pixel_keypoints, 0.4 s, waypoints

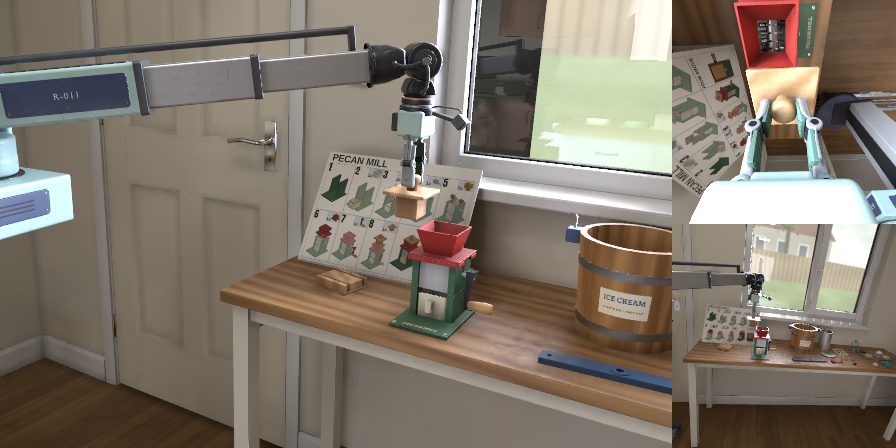R 153 -93 1309, -4 96 27, -50 21 -84, 30. Base. Camera 540, 3 -96 -26

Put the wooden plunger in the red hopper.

R614348490613436486606441493 B500500500
